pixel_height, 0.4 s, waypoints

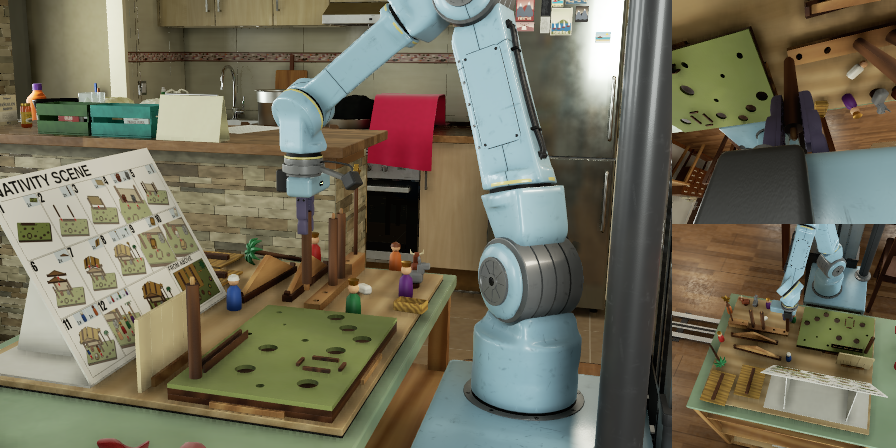R -52 284 1297, 0 100 0, 30 0 95, 16. Base. Camera 446, 0 21 98, 100 0 0

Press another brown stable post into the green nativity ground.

R260244162500500500484 B500500500
